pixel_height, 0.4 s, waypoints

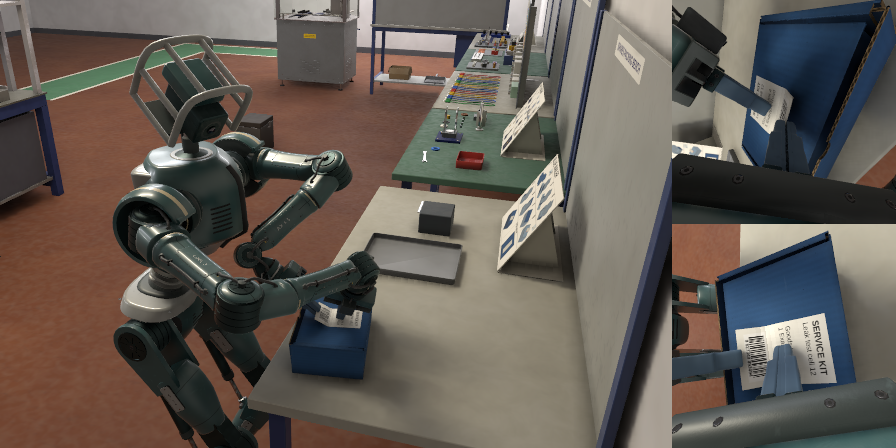R 24 808 1224, -20 86 47, 97 25 -6, 0. L -41 802 1237, 77 63 -10, -63 77 7, 1. Base. Camera 903, 1 42 91, 100 -1 0

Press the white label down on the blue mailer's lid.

R340314090500500500500 L314306104500500502513 B500500500
